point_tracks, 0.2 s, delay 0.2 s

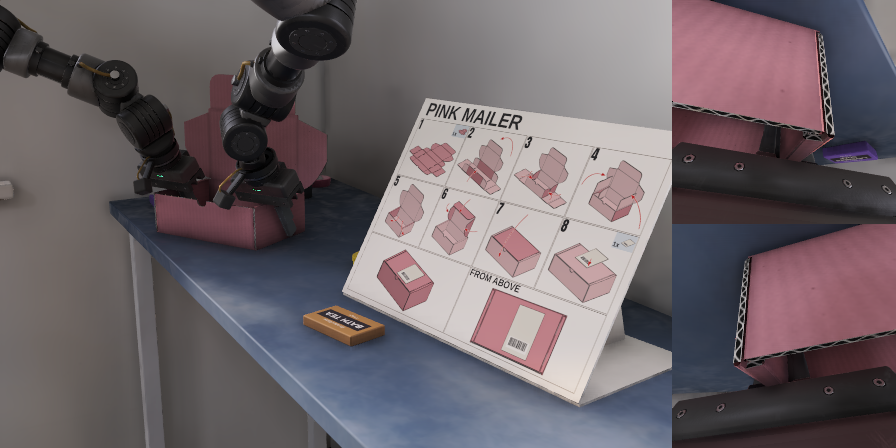R -89 5 1479, 28 73 62, -84 -13 53, 9. L -273 -25 1595, 28 73 62, -84 -13 53, 9. Base. Camera 406, -1 -97 -26
0: (261.0, 173.2, 1.404)
1: (291.0, 227.1, 1.471)
2: (277.5, 224.9, 1.486)
10: (164.2, 160.4, 1.521)
11: (184.3, 209.0, 1.603)
12: (195.7, 210.9, 1.588)
base: (0.000, 0.000, 0.000)

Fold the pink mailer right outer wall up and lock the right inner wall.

0: (264.4, 176.9, 1.353)
1: (298.8, 233.7, 1.412)
2: (289.0, 231.1, 1.429)
10: (184.6, 161.0, 1.506)
11: (210.8, 210.7, 1.582)
12: (218.7, 212.8, 1.565)
